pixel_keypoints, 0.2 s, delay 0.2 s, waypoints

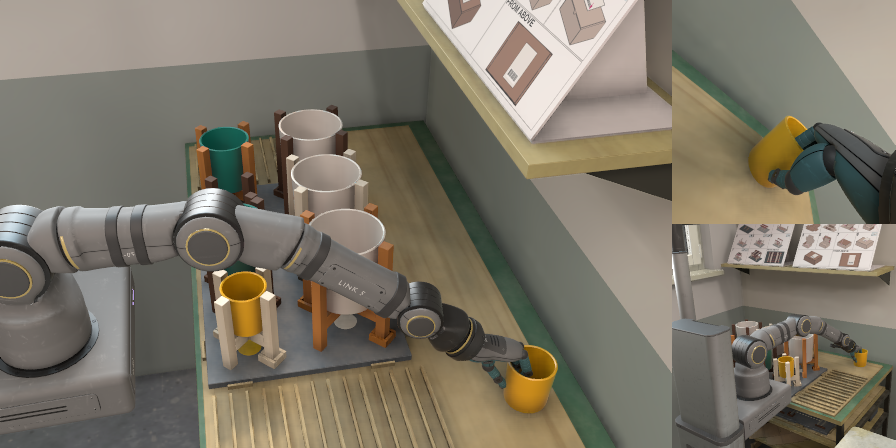R 267 243 1154, 24 79 57, 97 -17 -18, 0, tips 13 31 104, 21 43 106, 6 44 105. Base. Camera 929, -1 -81 -59

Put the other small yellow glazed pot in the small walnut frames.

R657567453666658455677655455t502512496i498493497m499494497 B500500500
